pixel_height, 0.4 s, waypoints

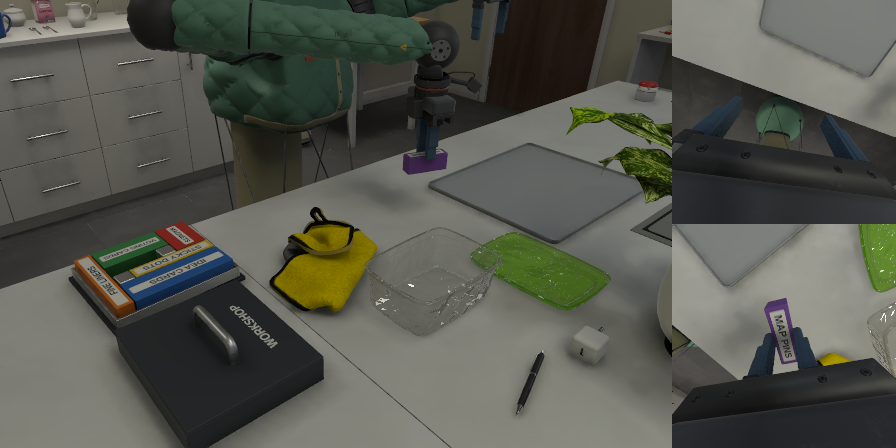R 185 429 1052, 0 100 0, 34 0 -94, 26. L 383 267 1443, 0 100 0, -68 0 -73, 110. Base. Camera 573, 0 50 87, 100 0 0

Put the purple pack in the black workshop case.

R360163145501488500475 L488030306500500500500 B500500500
